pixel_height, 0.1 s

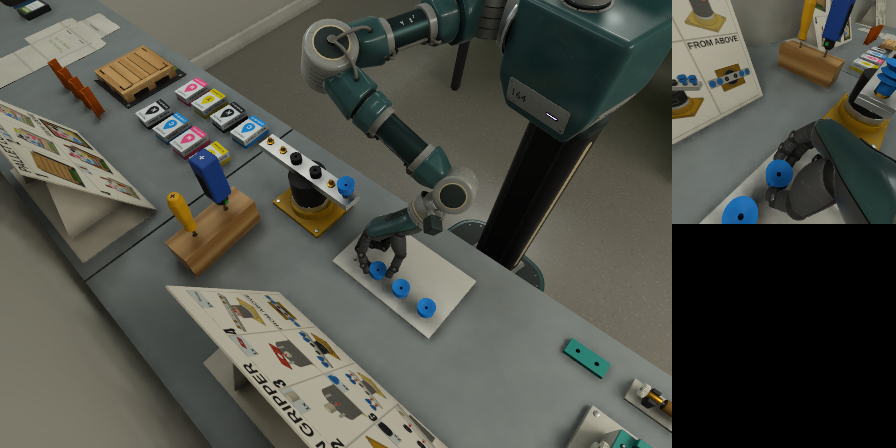R 41 727 392, -16 89 -43, -93 1 36, 28, tips 15 23 125, 24 66 126, 6 67 126, -10 40 66, -21 39 59. Base. Camera 765, -5 82 57, 100 6 0

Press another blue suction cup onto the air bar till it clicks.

R377267038500500500483t501522493i498491497m500491496r500500497l501500498
